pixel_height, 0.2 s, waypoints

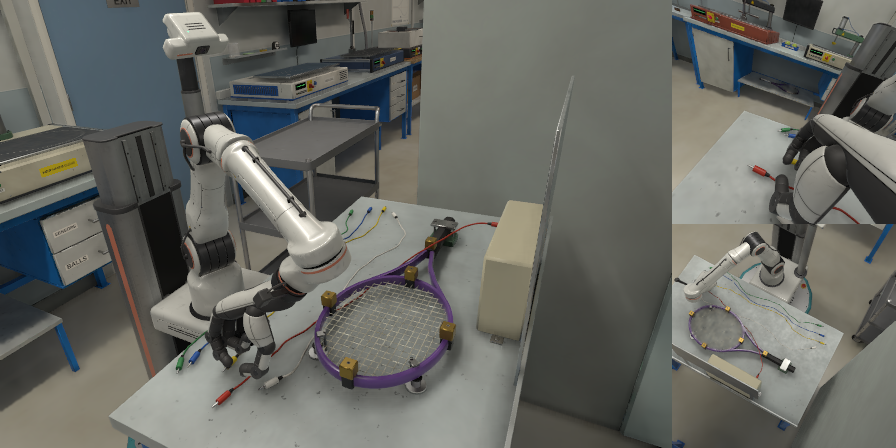R -210 587 609, -17 95 -25, -84 -1 55, 9, tips 24 45 155, 25 89 157, 9 62 105, -14 57 94, -30 56 84. Base. Camera 619, -2 44 90, 100 5 0

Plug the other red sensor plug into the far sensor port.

R236371030500500500501i500499500m500500500r500500500l500500500 B500500500
